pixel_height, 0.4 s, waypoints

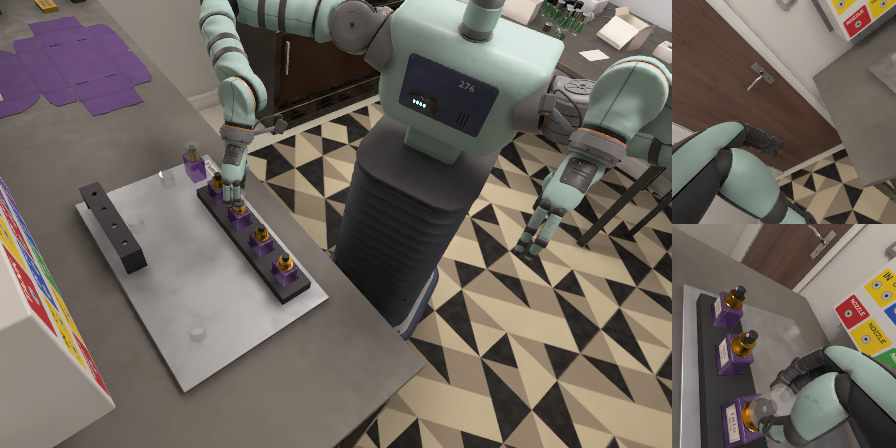R -111 670 594, 2 100 -2, -18 -2 -98, 24, tips 12 20 104, 21 56 105, 5 56 105. L 338 429 373, 0 100 0, 50 0 87, 81, tips 13 10 103, 18 -89 104, 3 -90 105. Base. Camera 784, 11 77 63, 99 -14 0

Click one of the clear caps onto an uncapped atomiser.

R237199103500500500485t501521494i499491497m500489496 L530226355 B500500500
